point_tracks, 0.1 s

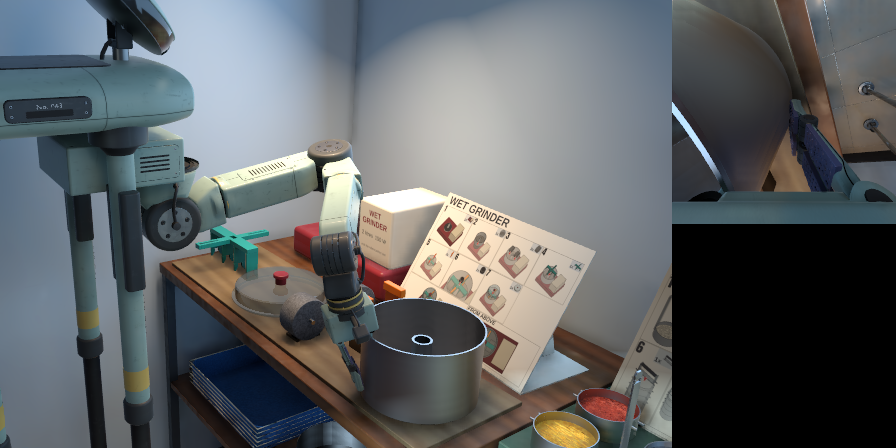R 49 270 1266, 21 90 38, -94 29 -17, 13. Base. Camera 1479, 4 -94 -33
0: (348.6, 316.7, 1.220)
1: (370.8, 370.3, 1.269)
2: (353.4, 376.4, 1.263)
base: (0.000, 0.000, 0.000)

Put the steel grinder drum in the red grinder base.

0: (345.6, 312.0, 1.215)
1: (368.5, 365.4, 1.263)
2: (358.0, 369.7, 1.261)
